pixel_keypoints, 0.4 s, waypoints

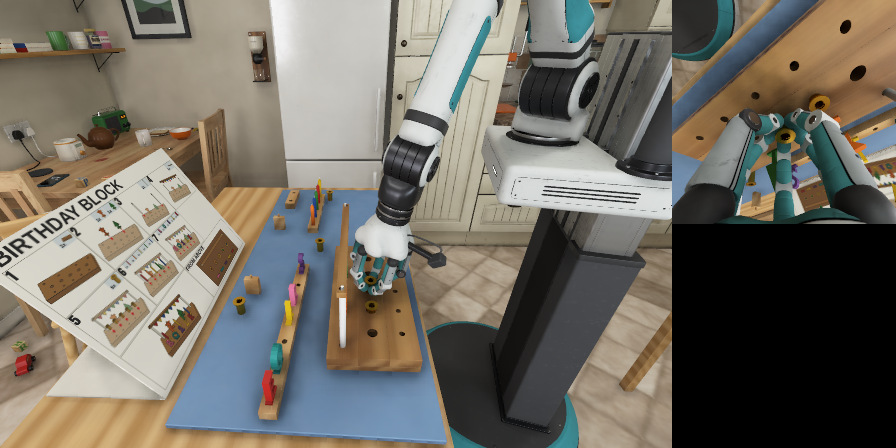R 67 114 614, -19 84 51, -98 -19 -5, 12, tips 0 -14 146, 14 -5 147, 8 11 147, -8 11 146, -13 -5 147. Base. Camera 473, -2 -86 -51

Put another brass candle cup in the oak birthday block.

R550513505538590504528587505t500503498i494501497m498497498r503497498l506500497
